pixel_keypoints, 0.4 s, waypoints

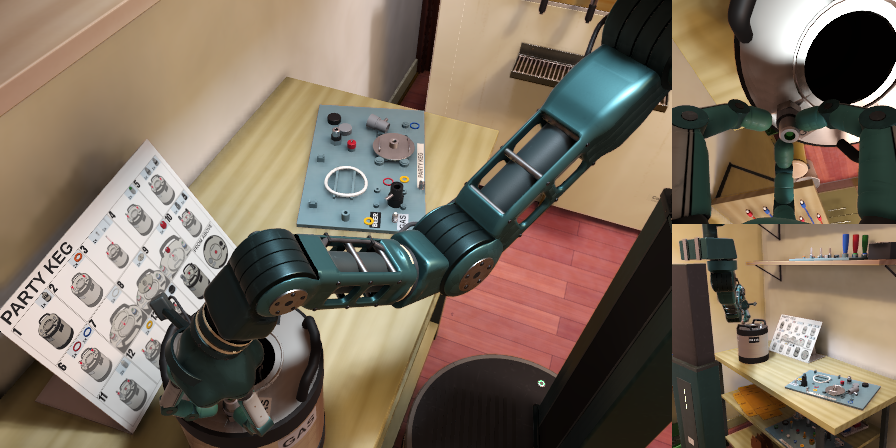R -126 217 689, 0 68 74, 95 -22 21, 25, tips 0 -21 136, 18 10 137, -18 10 136. Base. Camera 1705, 0 -68 -73

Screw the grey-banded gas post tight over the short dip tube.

R380691502376776502413760502t500500500i500500500m501500500 B500500500
